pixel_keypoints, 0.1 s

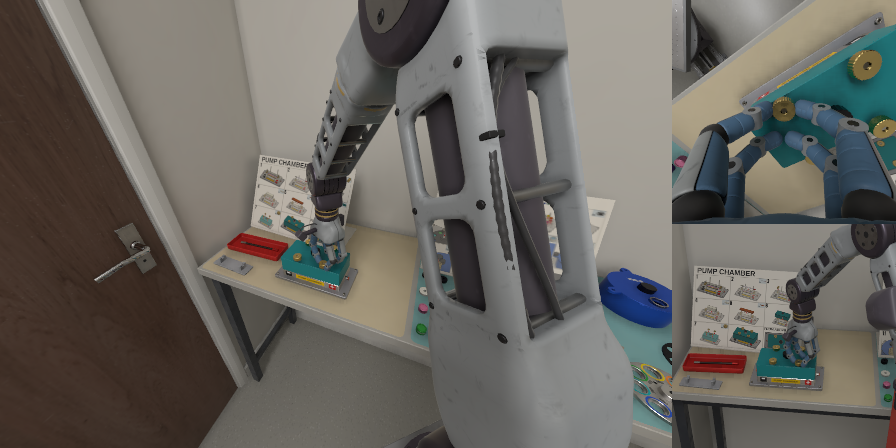R -23 105 655, 0 84 55, -62 -43 65, 20, tips 18 -17 146, 18 18 146, -18 8 143, -18 -10 143. Base. Head -18 33. Camera 541, 0 -84 -54

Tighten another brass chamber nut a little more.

R490501500493556508489549492t500527486i500462478m500473483r500527483 B500500500 E501500
